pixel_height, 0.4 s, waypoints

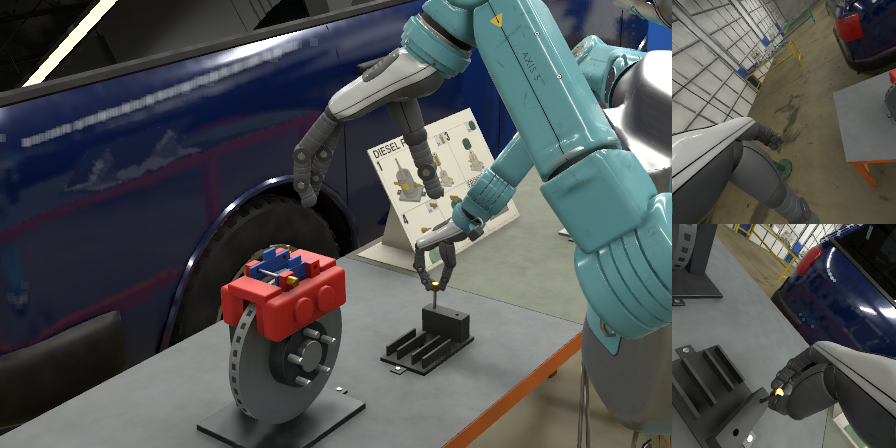R 156 811 1741, 0 100 0, -88 0 47, 7, tips 15 35 125, 24 56 126, 6 58 125. L 21 315 894, 0 100 0, 100 0 -7, 96, tips 15 12 123, 21 -106 124, 4 -106 125. Base. Camera 923, -2 36 93, 100 4 0

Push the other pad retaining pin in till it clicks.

R435281114500501500493t502519492i497488496m499488496 L371187608500500500500 B500500500
